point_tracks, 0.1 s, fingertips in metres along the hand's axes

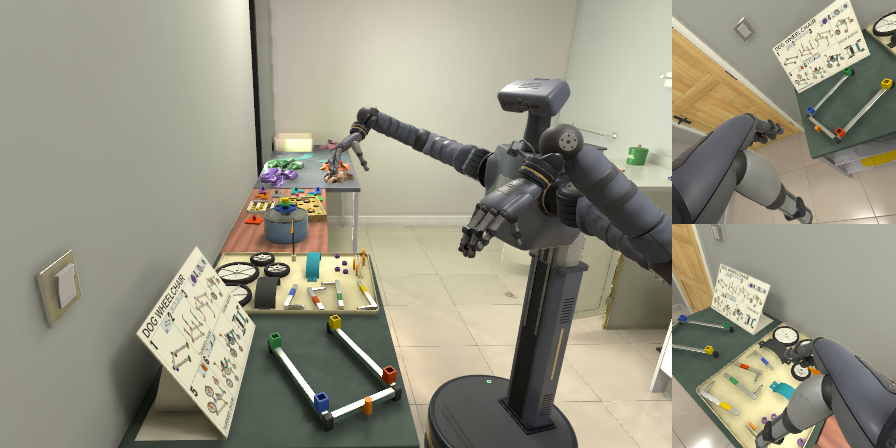R 51 -189 1515, 17 98 -14, -94 11 -33, 96, tips 15 -12 123, 21 106 124, 4 106 125, -13 107 122, -28 104 102. L 303 40 857, -1 94 35, 96 -8 25, 96, tips 15 12 123, 21 -106 124, 4 -106 125, -13 -107 122, -28 -104 102. Base. Camera 1523, 1 -94 -35
0: (343.7, 135.1, 1.531)
1: (365.1, 166.9, 1.534)
2: (333.9, 169.4, 1.495)
3 thumb: (0.015, -0.012, 0.123)
4 index: (0.021, 0.106, 0.124)
5 middle: (0.004, 0.106, 0.125)
6 ring: (-0.013, 0.107, 0.122)
7 little: (-0.028, 0.104, 0.102)
10: (499.1, 184.0, 0.815)
11: (516.0, 240.9, 0.871)
12: (463.9, 246.5, 0.842)
13 thumb: (0.015, 0.012, 0.123)
14 index: (0.021, -0.106, 0.124)
15 middle: (0.004, -0.106, 0.125)
16 ring: (-0.013, -0.107, 0.122)
17 little: (-0.028, -0.104, 0.102)
base: (0.000, 0.000, 0.000)

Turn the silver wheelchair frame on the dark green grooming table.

0: (344.0, 134.8, 1.533)
1: (365.3, 166.6, 1.535)
2: (334.2, 169.0, 1.497)
10: (498.9, 183.3, 0.816)
11: (515.9, 240.3, 0.872)
12: (463.8, 245.8, 0.843)
base: (0.012, 0.000, 0.067)
